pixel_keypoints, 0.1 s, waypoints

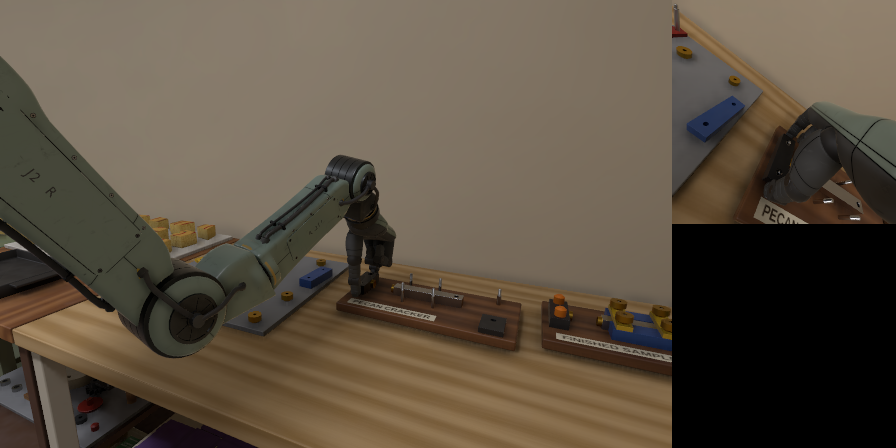R 62 117 850, 0 97 24, 46 -21 86, 53, tips 19 8 149, 19 106 150, 8 54 75, -13 51 67. Base. Camera 362, 0 -97 -24

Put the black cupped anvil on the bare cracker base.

R529498500520590496535572503t500497500i500503500m500499501r500499501 B500500500
